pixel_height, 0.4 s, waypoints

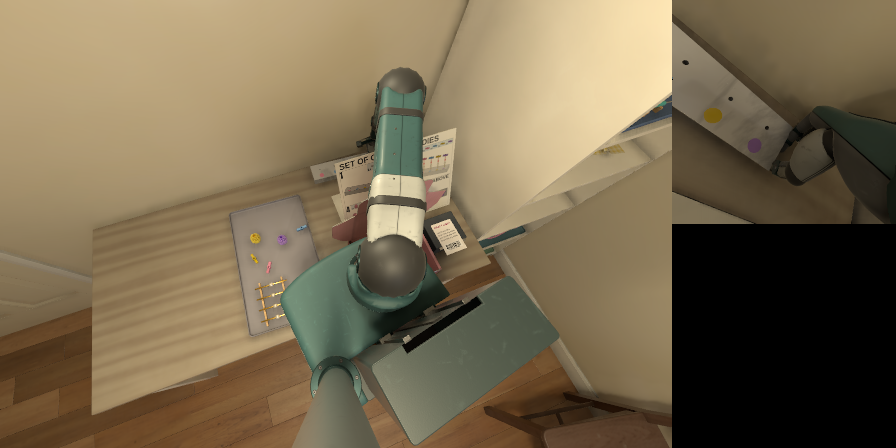R 153 919 699, 16 91 -37, -17 40 90, 6, tips 14 32 123, 16 62 124, 7 44 66. Base. Head -30 66. Camera 944, 0 91 41, 100 0 0

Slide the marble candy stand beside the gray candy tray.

R370161023500499500507t502495501i500503501m500500504 B500500500
